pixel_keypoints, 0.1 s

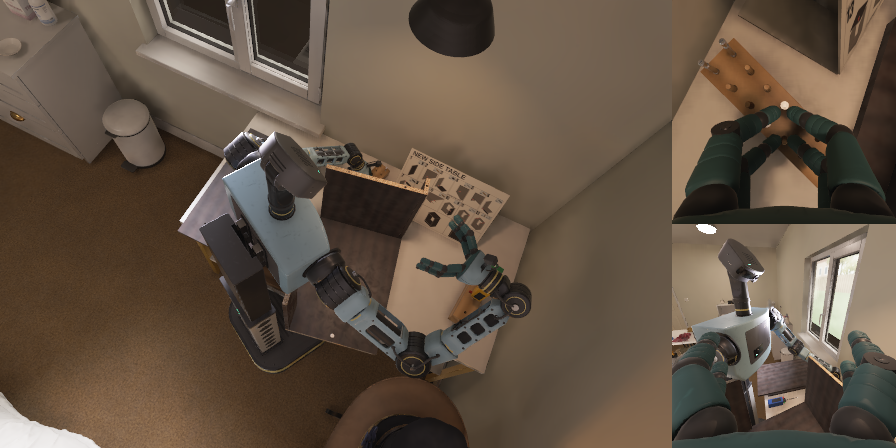R 250 44 1065, -77 -60 20, 63 -69 37, 112, tips 18 -73 127, 19 73 127, -19 73 127, -19 -73 127. L 133 -189 1891, 33 37 87, 3 91 -40, 5, tips 18 10 131, 19 -11 131, -19 -10 131, -19 12 131. Base. Camera 2448, 8 -40 -91

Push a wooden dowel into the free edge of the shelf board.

R642572500t500499499i500500500m500500500r500500500 L522413500530435501529432499t500496501i500504500r500501501 B500500500
